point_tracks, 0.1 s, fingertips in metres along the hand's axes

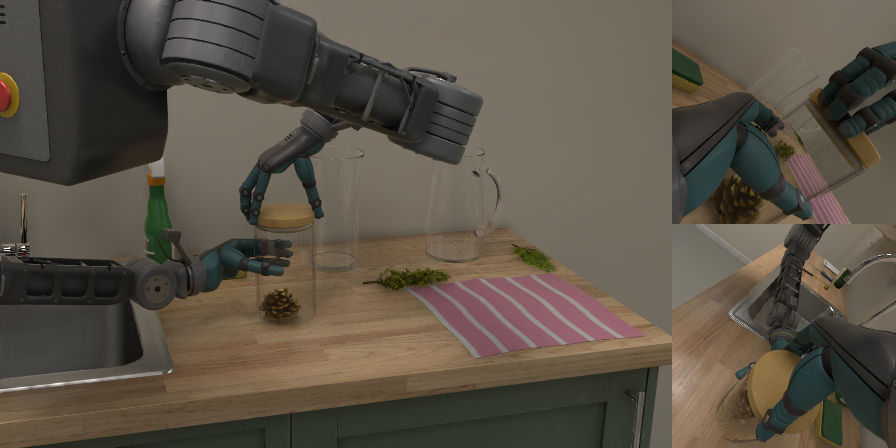R -83 -17 1573, -1 96 29, -96 7 -27, 93, tips 16 -9 124, 21 98 126, 4 99 126, -12 97 122. L -91 56 1611, 100 6 -4, -6 32 -95, 95, tips 15 11 123, 20 -101 126, 4 -98 126, -12 -96 123. Base. Camera 631, 1 -96 -30
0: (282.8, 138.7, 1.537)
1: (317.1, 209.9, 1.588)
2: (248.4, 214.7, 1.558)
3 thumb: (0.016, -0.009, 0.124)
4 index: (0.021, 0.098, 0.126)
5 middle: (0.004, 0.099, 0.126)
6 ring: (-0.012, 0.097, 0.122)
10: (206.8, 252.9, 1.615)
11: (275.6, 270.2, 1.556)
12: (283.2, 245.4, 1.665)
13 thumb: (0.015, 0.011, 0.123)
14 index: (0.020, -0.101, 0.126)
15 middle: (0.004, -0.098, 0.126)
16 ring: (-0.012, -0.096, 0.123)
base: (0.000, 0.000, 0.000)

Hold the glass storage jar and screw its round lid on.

0: (281.5, 139.3, 1.538)
1: (312.2, 212.8, 1.575)
2: (251.4, 212.9, 1.571)
3 thumb: (0.012, 0.028, 0.127)
4 index: (0.019, 0.085, 0.128)
5 middle: (0.006, 0.082, 0.125)
6 ring: (-0.011, 0.091, 0.123)
10: (206.5, 253.8, 1.614)
11: (275.9, 269.6, 1.563)
12: (282.5, 247.7, 1.657)
13 thumb: (0.008, -0.018, 0.125)
14 index: (0.020, -0.089, 0.128)
15 middle: (0.005, -0.084, 0.125)
16 ring: (-0.011, -0.089, 0.124)
